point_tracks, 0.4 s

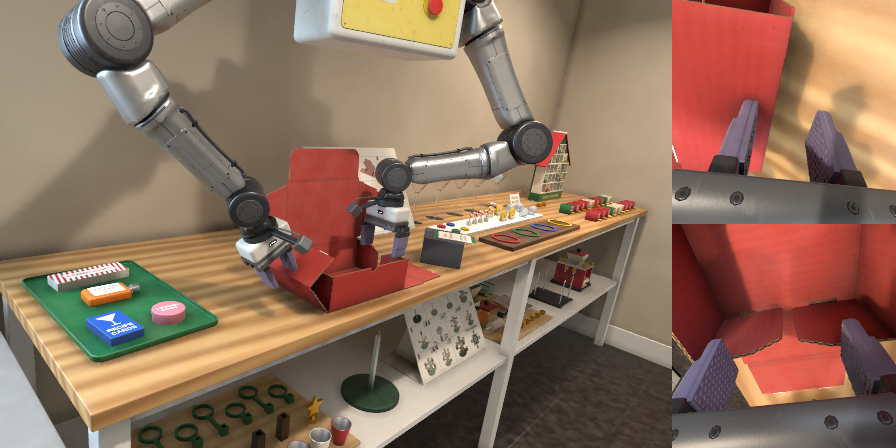R 112 52 1140, -12 96 27, -69 -27 67, 89. L -112 95 933, 27 78 57, -67 58 -47, 43. Base. Camera 1281, 11 -96 -26
0: (388.7, 196.2, 1.108)
1: (399.0, 251.5, 1.104)
2: (364.8, 237.9, 1.177)
10: (256.6, 223.9, 0.865)
11: (266.7, 281.1, 0.918)
12: (289.9, 261.2, 0.948)
base: (0.000, 0.000, 0.000)

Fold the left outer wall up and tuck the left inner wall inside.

0: (387.3, 201.0, 1.115)
1: (398.3, 255.9, 1.109)
2: (364.0, 242.4, 1.184)
10: (258.6, 222.6, 0.870)
11: (266.8, 281.0, 0.921)
12: (293.1, 258.5, 0.955)
